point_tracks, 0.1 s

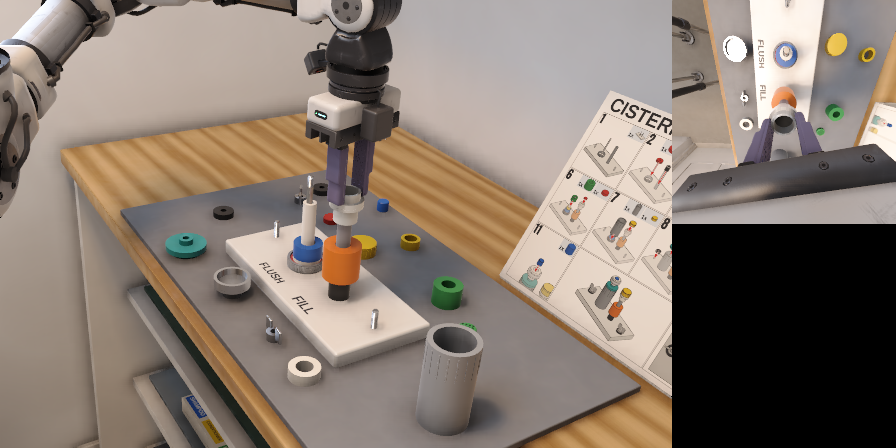R 15 -42 956, -7 88 47, 68 -30 67, 31. Base. Camera 595, 7 -88 -47
0: (355.1, 92.0, 0.899)
1: (332.6, 193.9, 0.939)
2: (361.2, 182.2, 0.973)
base: (0.000, 0.000, 0.000)

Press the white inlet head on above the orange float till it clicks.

0: (355.0, 91.2, 0.899)
1: (328.7, 194.7, 0.934)
2: (364.6, 180.0, 0.977)
